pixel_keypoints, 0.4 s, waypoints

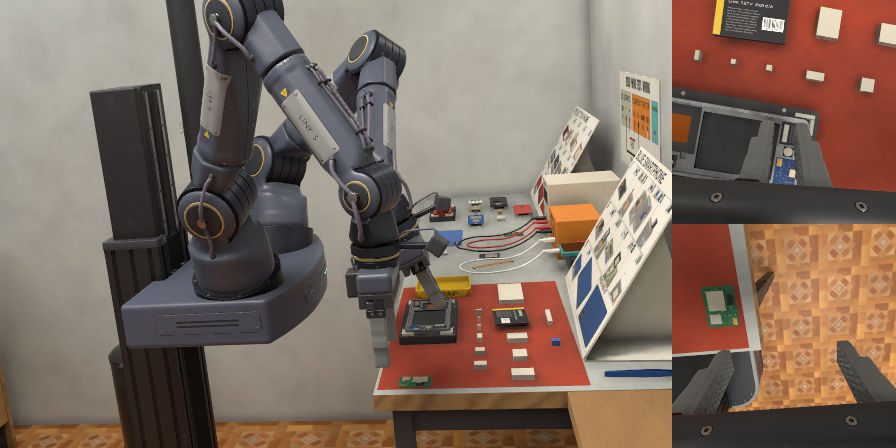R 71 172 1116, 11 97 21, -16 23 -96, 87. L 175 129 1360, 49 86 16, -8 22 -97, 17. Base. Camera 1286, -10 -97 -22

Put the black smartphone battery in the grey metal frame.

R544556506 L588500533615586554604581547 B500500500
